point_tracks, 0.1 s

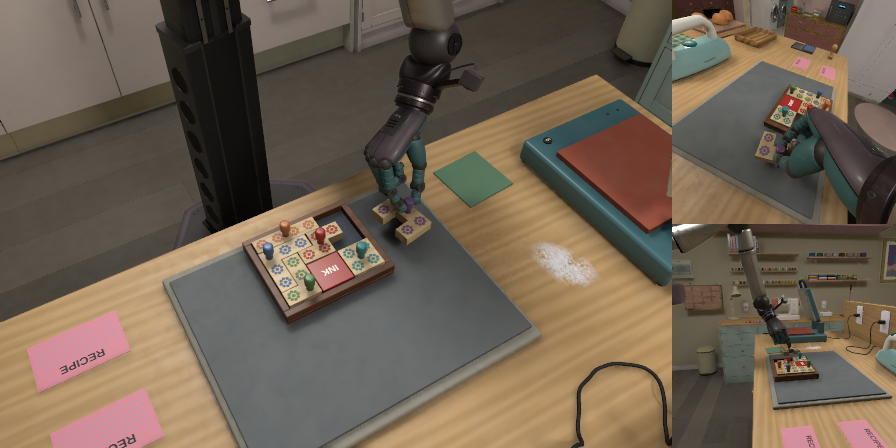R 109 -36 919, 25 85 46, -83 43 -36, 3, tips 15 33 124, 16 59 126, 6 44 65, -10 42 57, -21 41 52. Camera 767, 0 -64 -77
0: (390.2, 126.7, 0.864)
1: (412.4, 196.3, 0.924)
2: (400.4, 202.8, 0.915)
3: (0.015, 0.033, 0.124)
4: (0.016, 0.059, 0.126)
5: (0.006, 0.044, 0.065)
6: (-0.010, 0.042, 0.057)
7: (-0.021, 0.041, 0.052)

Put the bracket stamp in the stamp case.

0: (389.1, 125.0, 0.861)
1: (410.6, 195.5, 0.920)
2: (400.3, 201.0, 0.913)
3: (0.016, 0.043, 0.121)
4: (0.018, 0.050, 0.123)
5: (0.006, 0.044, 0.063)
6: (-0.010, 0.042, 0.056)
